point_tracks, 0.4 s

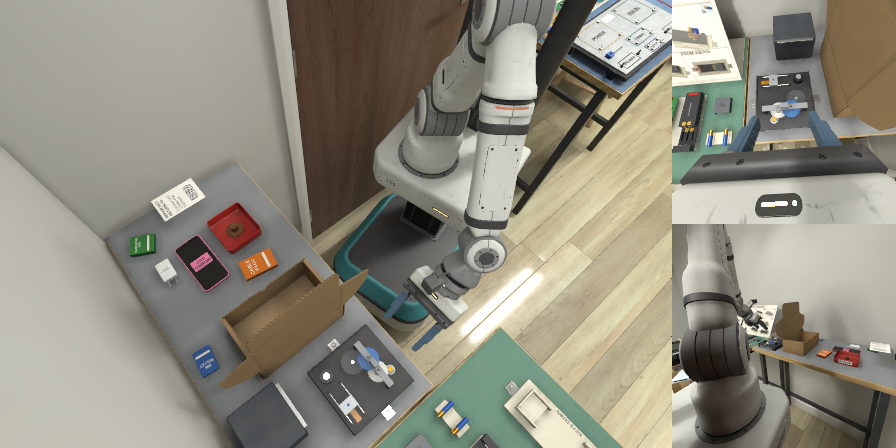R 133 205 817, -54 73 42, -63 -68 38, 70. Camera 1819, 0 -49 -87
0: (442.5, 286.5, 0.767)
1: (419.4, 345.8, 0.800)
2: (387.4, 310.4, 0.834)

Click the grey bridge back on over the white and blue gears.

0: (443.5, 286.2, 0.769)
1: (420.3, 345.3, 0.802)
2: (388.4, 310.0, 0.836)
